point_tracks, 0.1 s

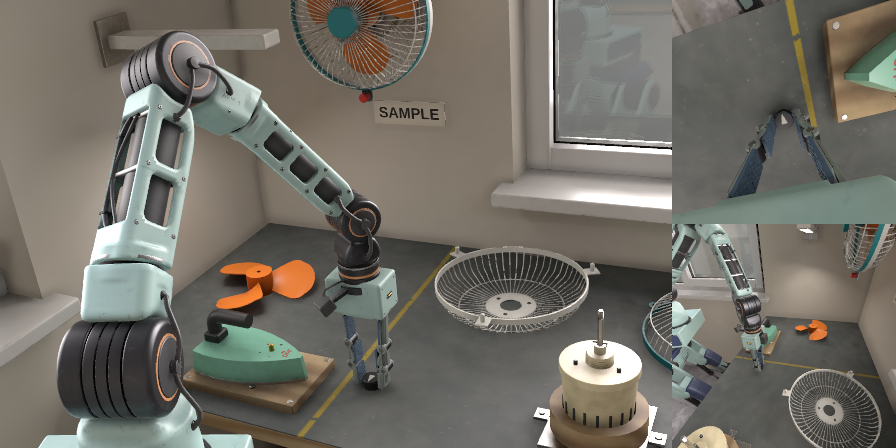R 57 240 1327, 11 90 41, -88 -10 47, 31. Camera 793, -11 -91 -41
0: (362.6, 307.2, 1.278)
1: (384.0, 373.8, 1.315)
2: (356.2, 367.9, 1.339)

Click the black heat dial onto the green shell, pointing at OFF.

0: (359.9, 298.7, 1.273)
1: (379.3, 365.0, 1.313)
2: (355.8, 360.8, 1.331)
